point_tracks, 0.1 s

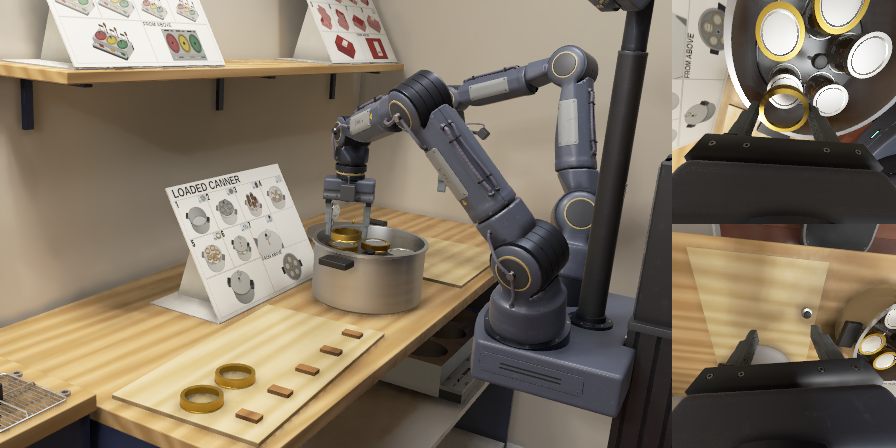R 285 -103 1977, -7 97 25, -33 22 -92, 76. L 24 15 1692, -7 97 25, 99 9 -9, 70. Base. Camera 613, 7 -97 -25
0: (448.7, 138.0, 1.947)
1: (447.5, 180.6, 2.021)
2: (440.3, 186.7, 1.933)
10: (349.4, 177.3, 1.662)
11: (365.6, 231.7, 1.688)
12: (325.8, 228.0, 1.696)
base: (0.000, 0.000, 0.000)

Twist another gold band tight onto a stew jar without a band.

0: (448.7, 138.0, 1.946)
1: (447.4, 180.6, 2.020)
2: (440.2, 186.7, 1.933)
10: (350.9, 177.3, 1.670)
11: (364.6, 231.0, 1.698)
12: (329.9, 228.3, 1.701)
